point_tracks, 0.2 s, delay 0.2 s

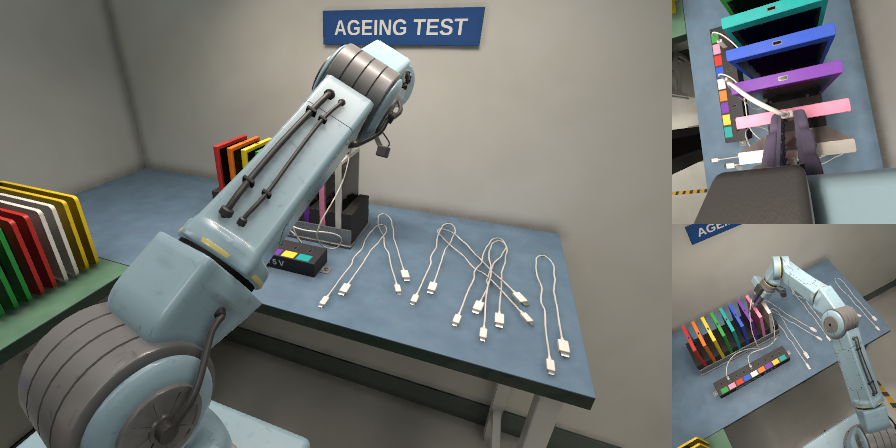R -2 -183 896, -60 56 57, 38 -42 82, 11. Camera 1271, 0 -89 -45
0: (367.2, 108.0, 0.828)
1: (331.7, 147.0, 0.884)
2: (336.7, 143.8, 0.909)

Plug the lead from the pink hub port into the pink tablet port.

0: (367.2, 107.9, 0.828)
1: (330.4, 147.8, 0.877)
2: (337.8, 143.0, 0.915)
